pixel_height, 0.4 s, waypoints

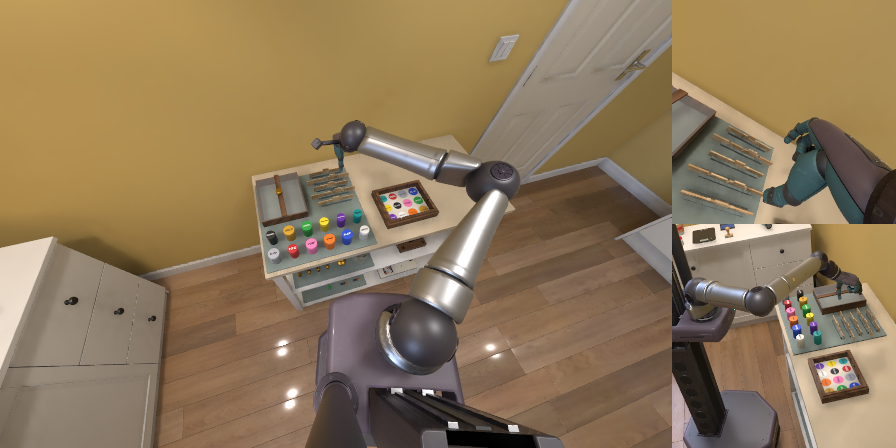R 10 595 648, -2 99 10, -19 -10 98, 51, tips 15 1 125, 15 91 125, 6 44 74, -10 40 66, -22 39 60. Base. Camera 812, 0 86 51, 100 0 0

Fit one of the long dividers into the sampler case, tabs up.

R338165173500500500475t501517482i501482483m500500501r500500500l500501501 B500500500
